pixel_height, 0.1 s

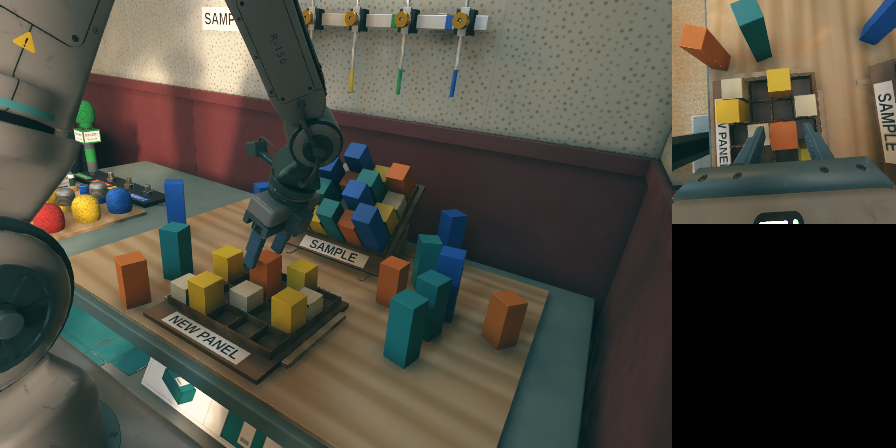R -95 304 599, -32 92 23, 56 -2 83, 54. Base. Camera 408, 3 38 92, 100 -7 0

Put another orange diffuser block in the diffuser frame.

R278237133498505497500 B500500500
